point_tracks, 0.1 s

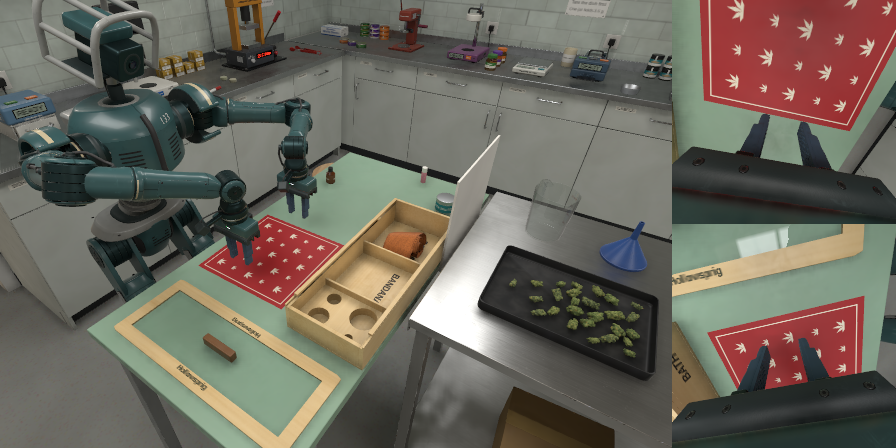R -245 83 1031, -1 81 59, -84 -33 43, 41. L -113 -39 1201, -1 80 59, -84 -32 43, 40. Base. Camera 763, 0 -81 -59
0: (233.7, 217.1, 0.960)
1: (249.0, 259.3, 1.018)
2: (231.6, 250.8, 1.044)
10: (295.4, 175.2, 1.130)
11: (289.5, 207.1, 1.214)
12: (305.5, 213.3, 1.188)
base: (0.000, 0.000, 0.000)

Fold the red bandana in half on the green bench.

0: (234.4, 230.6, 0.981)
1: (249.4, 271.1, 1.039)
2: (232.3, 262.6, 1.065)
10: (295.1, 186.9, 1.150)
11: (289.3, 217.5, 1.234)
12: (305.1, 223.7, 1.208)
